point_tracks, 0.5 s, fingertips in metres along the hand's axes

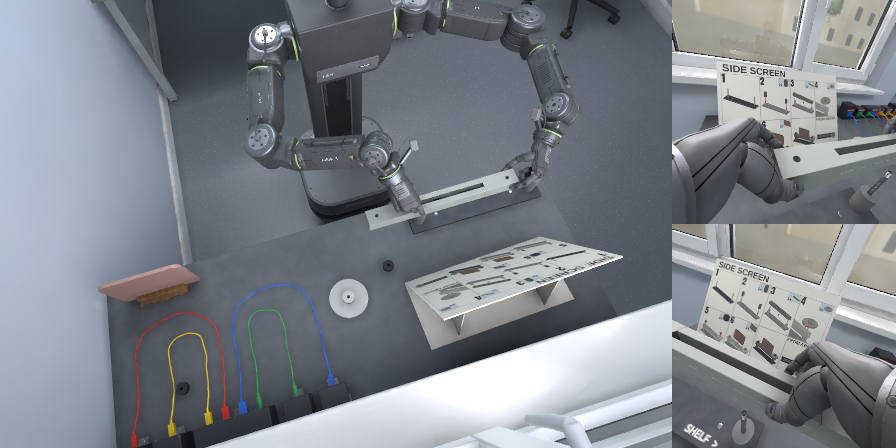R 213 -51 1025, 48 21 85, 28 89 -37, 22, tips 12 16 104, 12 63 105, 5 38 53, -8 36 47, -18 35 43. L 450 -116 1036, -70 45 56, -27 -89 37, 23, tips 13 -14 104, 12 -60 105, 5 -37 53, -8 -36 47, -18 -35 43. Base. Camera 1135, -6 -38 -92
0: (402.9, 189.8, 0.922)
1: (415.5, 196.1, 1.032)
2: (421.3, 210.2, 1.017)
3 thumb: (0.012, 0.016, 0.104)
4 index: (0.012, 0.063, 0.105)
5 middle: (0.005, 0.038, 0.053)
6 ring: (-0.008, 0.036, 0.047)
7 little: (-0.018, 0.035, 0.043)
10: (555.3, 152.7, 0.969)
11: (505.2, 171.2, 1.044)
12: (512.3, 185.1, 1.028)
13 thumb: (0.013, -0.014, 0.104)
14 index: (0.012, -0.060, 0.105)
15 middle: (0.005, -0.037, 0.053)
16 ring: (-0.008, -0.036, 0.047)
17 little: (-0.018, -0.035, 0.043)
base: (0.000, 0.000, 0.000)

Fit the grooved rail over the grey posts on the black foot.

0: (453.8, 175.0, 0.933)
1: (462.3, 185.2, 1.040)
2: (466.4, 194.0, 1.030)
3 thumb: (0.014, 0.038, 0.099)
4 index: (0.015, 0.042, 0.100)
6 ring: (-0.008, 0.037, 0.047)
10: (602.5, 139.3, 0.980)
11: (550.9, 161.1, 1.051)
12: (555.9, 169.8, 1.041)
13 thumb: (0.017, -0.037, 0.099)
14 index: (0.015, -0.041, 0.099)
15 middle: (0.005, -0.037, 0.054)
